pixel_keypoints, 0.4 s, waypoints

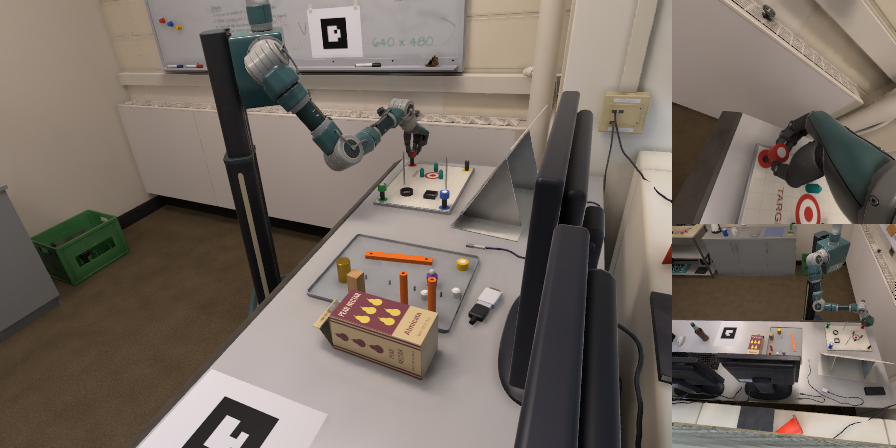R 298 -277 1689, 7 86 50, 66 -41 63, 20, tips 16 28 124, 23 64 125, 6 61 125, -10 43 56, -22 42 51. Base. Camera 1420, -10 -87 -49

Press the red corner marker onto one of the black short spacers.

R576352504574398507577395501t503534485i497480493m500486493r500500500l500500500 B500500500
